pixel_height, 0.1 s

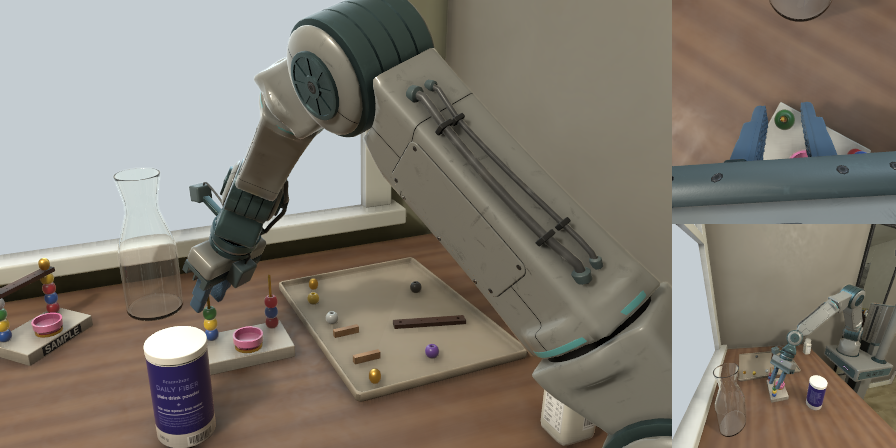R -204 448 857, -41 86 31, 60 -1 80, 31. Base. Camera 541, -1 36 93, 100 2 0

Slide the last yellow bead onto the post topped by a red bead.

R210272132500499500500 B500500500
